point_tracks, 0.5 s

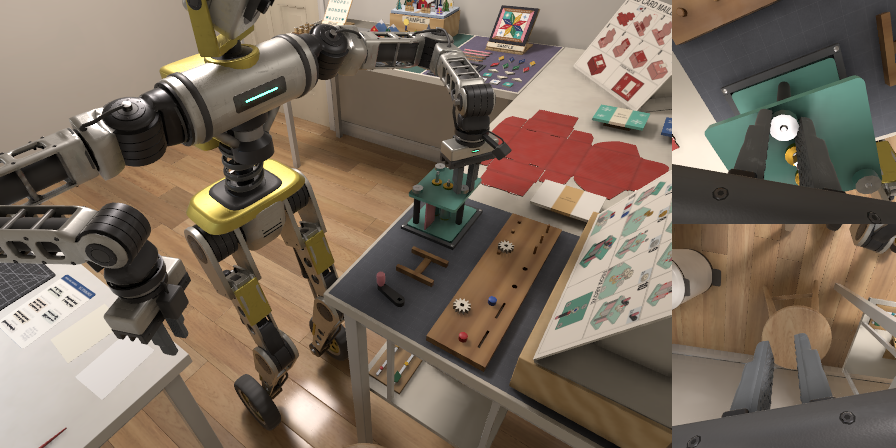R -241 171 634, 8 76 65, 26 -64 72, 20. L 294 -87 978, 8 76 65, -95 26 -19, 22. Base. Camera 715, -8 -76 -65
0: (142.9, 284.5, 0.556)
1: (165.8, 349.4, 0.619)
2: (180.1, 327.0, 0.648)
10: (469.3, 139.0, 0.900)
11: (454.4, 187.4, 0.974)
12: (470.9, 182.9, 0.982)
base: (0.000, 0.000, 0.000)

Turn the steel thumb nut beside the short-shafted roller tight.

0: (143.0, 284.6, 0.556)
1: (165.9, 349.5, 0.619)
2: (180.2, 327.1, 0.648)
10: (469.3, 138.9, 0.900)
11: (456.9, 191.4, 0.962)
12: (468.3, 179.1, 0.994)
